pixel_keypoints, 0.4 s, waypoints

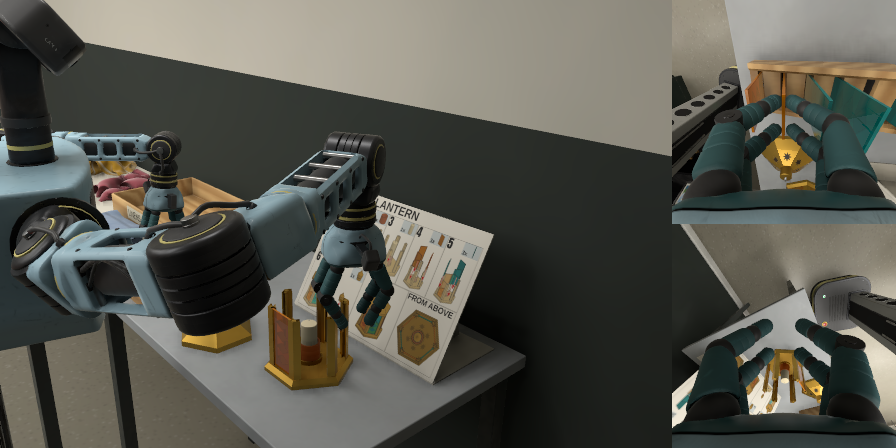R 23 123 902, 0 94 35, -97 9 -24, 22, tips 18 -19 131, 19 20 131, -19 19 131, -19 -19 131. L -398 41 1484, -8 96 28, 76 -12 64, 2, tips 19 8 131, 19 -10 131, -19 -10 131, -19 10 131. Base. Camera 704, 1 -94 -35

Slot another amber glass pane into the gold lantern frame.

R516512499529627499503632500t500500500i500500500m500501500r500499500 L328438496331512495325514498t500498500i500503500m500502500r500494499 B500500500
